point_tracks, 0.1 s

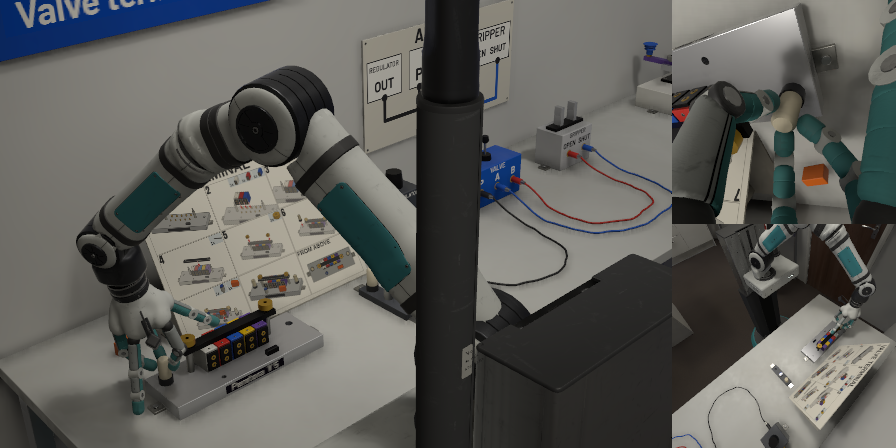R -279 219 1508, 22 79 57, -85 -14 51, 22, tips 0 -19 147, 100 -33 140, 11 15 146, -10 15 147, -100 -33 140. Base. Camera 935, -3 -89 -45
0: (136.8, 304.0, 1.439)
1: (171.6, 361.8, 1.498)
2: (152.3, 356.2, 1.519)
3: (0.000, -0.019, 0.147)
4: (0.100, -0.033, 0.140)
5: (0.011, 0.015, 0.146)
6: (-0.010, 0.015, 0.147)
7: (-0.100, -0.033, 0.140)
base: (0.000, 0.000, 0.000)

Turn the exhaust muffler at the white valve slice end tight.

0: (142.9, 306.7, 1.432)
1: (175.2, 358.6, 1.505)
2: (148.6, 359.8, 1.511)
3: (0.000, -0.020, 0.147)
4: (0.104, -0.034, 0.137)
5: (0.013, 0.016, 0.146)
6: (-0.011, 0.016, 0.147)
7: (-0.104, -0.034, 0.137)
